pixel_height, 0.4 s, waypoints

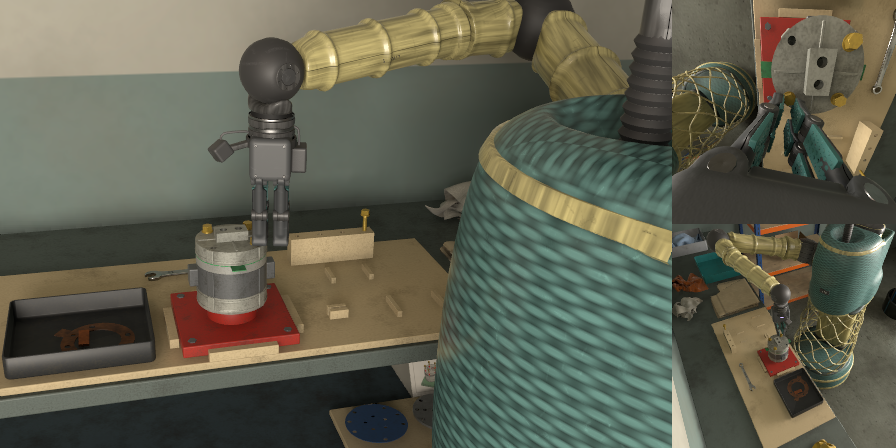R -79 463 1078, -1 100 0, -3 0 100, 12. Base. Camera 642, 1 38 92, 100 -3 0

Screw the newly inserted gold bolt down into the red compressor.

R264234178499593500495 B500500500
